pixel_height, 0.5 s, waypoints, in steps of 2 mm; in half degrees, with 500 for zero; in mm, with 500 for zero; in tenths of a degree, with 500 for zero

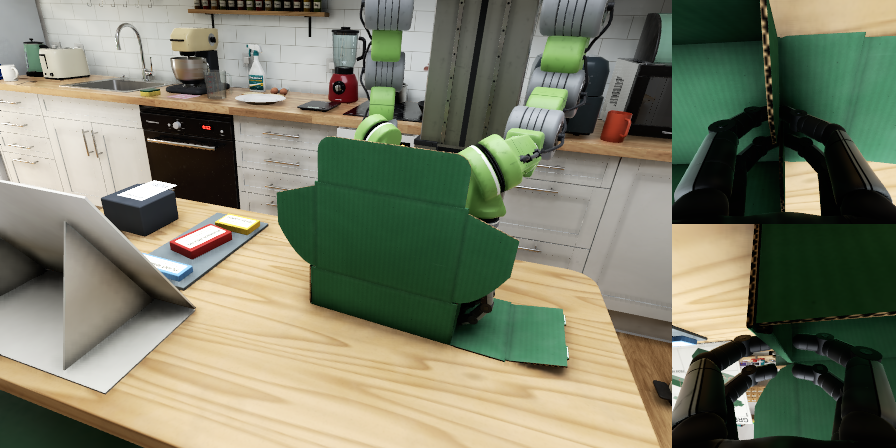R -2 375 664, -37 67 -65, 86 -1 -50, 16, tips 18 -16 131, 18 17 131, -18 16 131, -18 -15 131. L 221 431 564, 0 100 -1, 88 0 -47, 0, tips 19 0 144, 18 -14 145, -18 -8 144, -18 6 143. Base. Camera 1309, 1 44 90, 100 -3 0

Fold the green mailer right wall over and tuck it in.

R328249467500500500484t500507500i500489500m500491500r500510500 L459312438500500500500t500489494i500513495m500513494r500485492 B500500500
